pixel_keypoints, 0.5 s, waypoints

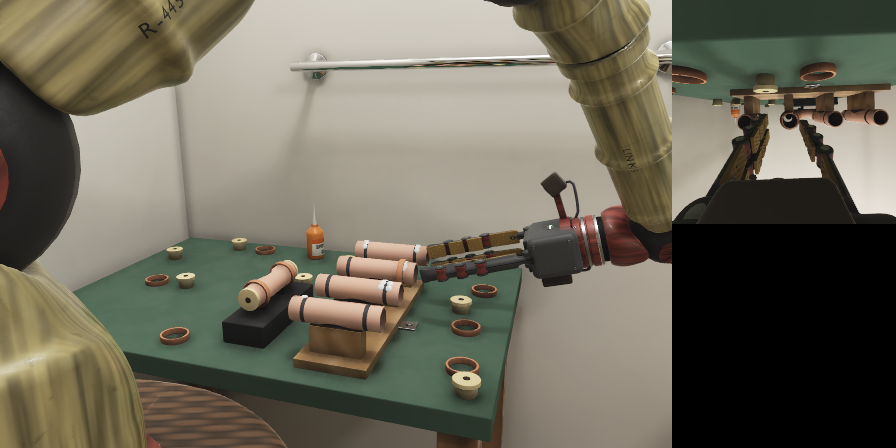R 143 57 793, -90 19 40, -35 25 -90, 50. Camera 336, -2 -97 -26

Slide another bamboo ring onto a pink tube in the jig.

R682441550634532545628553548
